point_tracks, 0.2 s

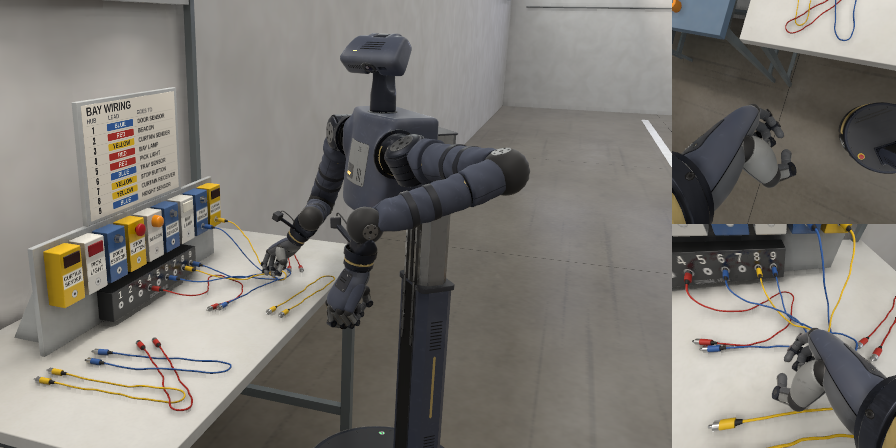R -200 161 2023, -26 95 -16, -61 -4 79, 10, tips 17 29 107, 18 65 108, 7 43 74, -10 40 66, -21 39 59. L 43 199 1398, 38 71 60, 76 -60 24, 11, tips 17 -29 107, 18 -65 107, 7 -44 74, -10 -41 66, -21 -39 59. Base. Camera 803, 2 -96 -29
0: (279.6, 238.4, 2.042)
1: (271.2, 276.9, 2.011)
2: (266.0, 275.9, 2.034)
3: (0.017, 0.029, 0.107)
4: (0.018, 0.065, 0.108)
5: (0.007, 0.043, 0.074)
6: (-0.010, 0.040, 0.066)
7: (-0.021, 0.039, 0.059)
10: (333.8, 280.6, 1.327)
11: (361.1, 313.7, 1.402)
12: (350.0, 323.1, 1.395)
13: (0.017, -0.029, 0.107)
14: (0.018, -0.065, 0.107)
15: (0.007, -0.044, 0.074)
16: (-0.010, -0.041, 0.066)
17: (-0.021, -0.039, 0.059)
base: (0.000, 0.000, 0.000)

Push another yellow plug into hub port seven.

0: (291.1, 244.0, 1.998)
1: (284.6, 284.1, 1.971)
2: (277.3, 282.5, 1.990)
3: (0.017, 0.029, 0.106)
4: (0.017, 0.065, 0.108)
5: (0.007, 0.043, 0.073)
7: (-0.022, 0.040, 0.059)
10: (333.7, 280.7, 1.327)
11: (361.0, 313.8, 1.402)
12: (350.0, 323.1, 1.395)
13: (0.017, -0.029, 0.106)
14: (0.017, -0.065, 0.107)
